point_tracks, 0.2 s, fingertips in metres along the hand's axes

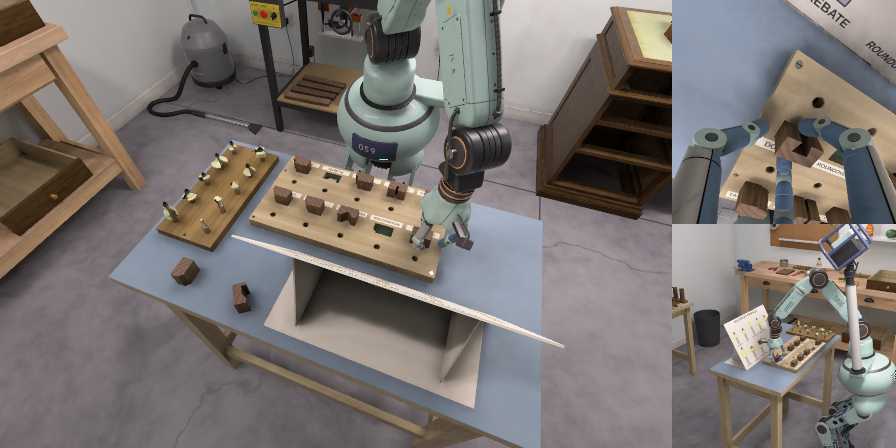R 204 30 715, -6 59 81, -93 -33 18, 37, tips 0 -27 147, 23 13 146, -23 13 147. Base. Camera 612, -1 -61 -79
0: (447.3, 201.5, 0.618)
1: (442.0, 241.3, 0.710)
2: (416.2, 232.4, 0.720)
3 thumb: (0.000, -0.027, 0.147)
4 index: (0.023, 0.013, 0.146)
5 middle: (-0.023, 0.013, 0.147)
base: (0.000, 0.000, 0.000)

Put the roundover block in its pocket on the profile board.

0: (448.0, 199.7, 0.614)
1: (442.5, 240.0, 0.706)
2: (416.6, 231.1, 0.716)
4 index: (0.023, 0.013, 0.147)
5 middle: (-0.023, 0.014, 0.147)
